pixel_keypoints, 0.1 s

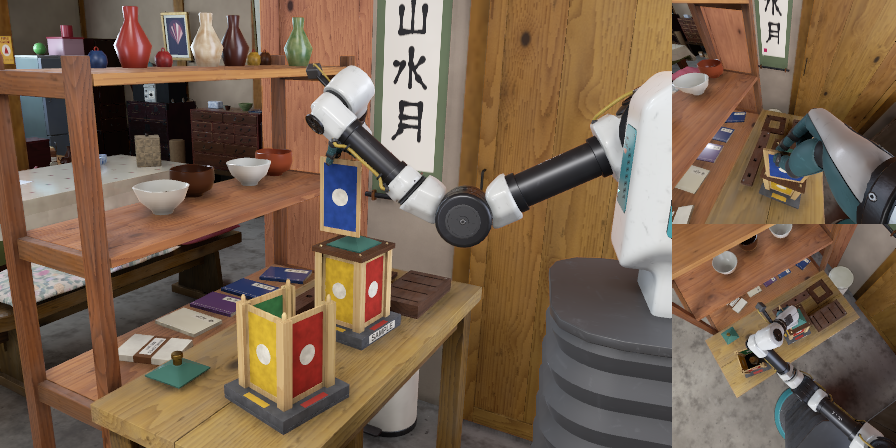R -4 -140 1288, -42 71 56, 60 -25 76, 0, tips 15 36 124, 17 49 125, 6 45 62, -10 43 56, -22 41 51. Base. Camera 640, 1 -96 -27

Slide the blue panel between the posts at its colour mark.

R522334501t502512496i501490496m500500501r500500500l501499501 B503520492
